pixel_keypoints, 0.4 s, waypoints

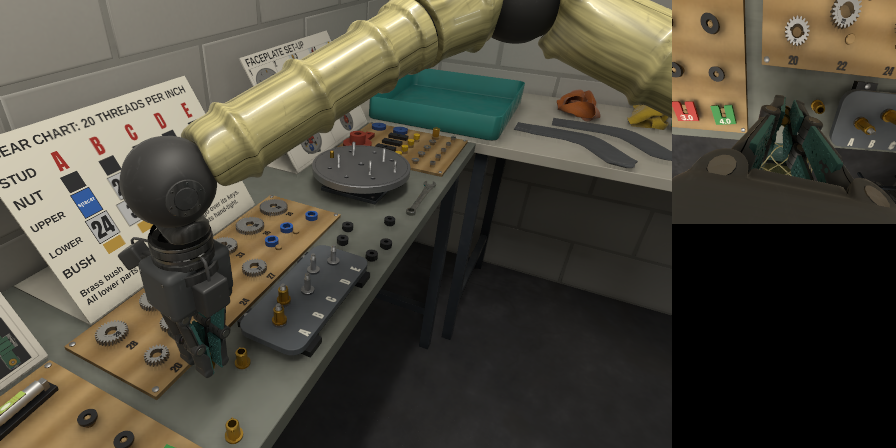R -162 155 565, -2 84 54, 62 -41 66, 10. Camera 509, 1 -85 -53

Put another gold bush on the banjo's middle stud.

R404476586412600580415586573
